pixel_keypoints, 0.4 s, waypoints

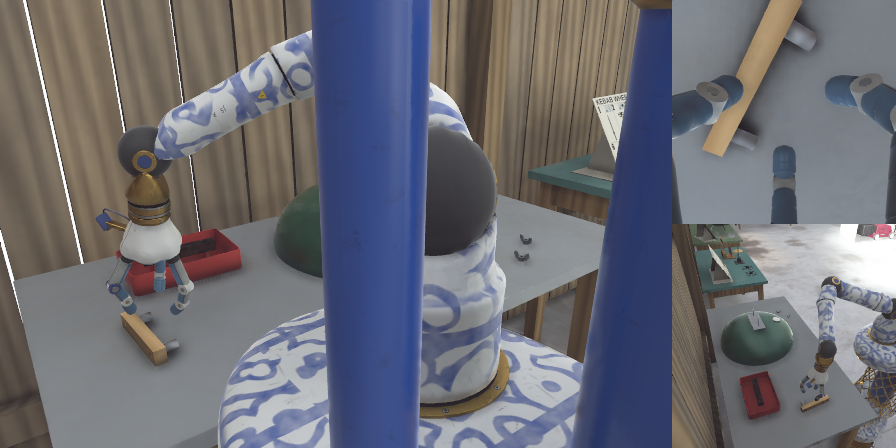R -291 120 864, -10 88 47, 79 -21 58, 60, tips 0 -38 147, 33 19 147, -33 19 147. Base. Camera 481, -3 -93 -36

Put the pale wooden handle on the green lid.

R311520494292629495337608492t500505500i496497500m504497500 B500500500
